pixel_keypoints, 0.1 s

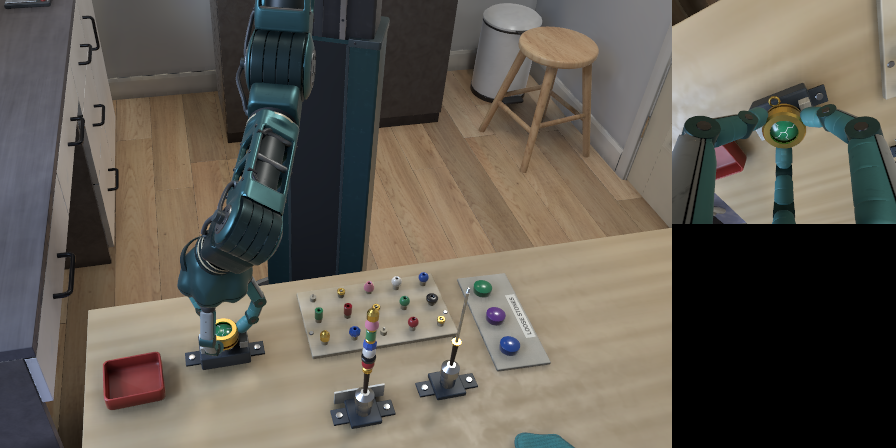R -163 151 1001, -3 75 66, 78 43 -46, 38, tips 0 -27 152, 24 14 152, -24 14 152. Base. Camera 835, 3 -75 -66

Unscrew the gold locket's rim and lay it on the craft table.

R379567500371652489401660509t500514495i484491492m516491493 B500500500
